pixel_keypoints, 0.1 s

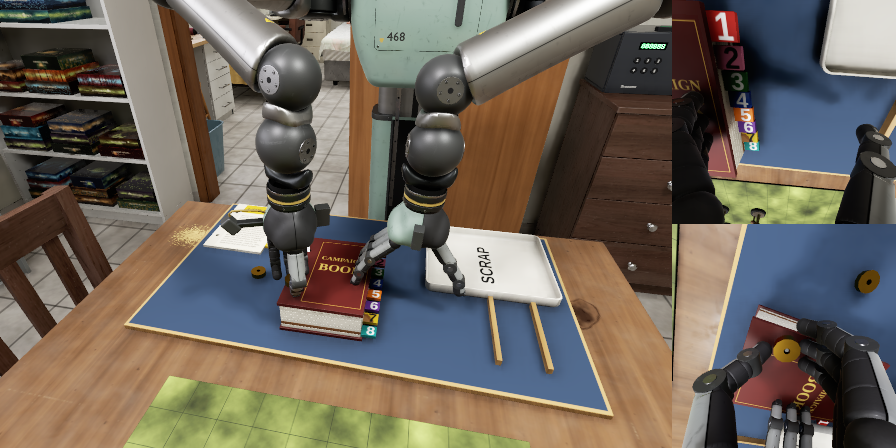R -69 87 638, -3 81 58, -26 -57 78, 27, tips 0 -22 144, 23 21 146, 0 23 147, -23 22 146. L 118 93 658, -6 84 55, 97 17 -16, 126, tips 0 84 140, 23 -83 141, 0 -83 141, -23 -83 141. Base. Camera 506, -1 -84 -54

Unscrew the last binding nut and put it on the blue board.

R454489499459588513455573486t500527486i500486495m500483494r500486495 L579499513617599506530580515t500500500i500511505m500509504r500508504 B500500500
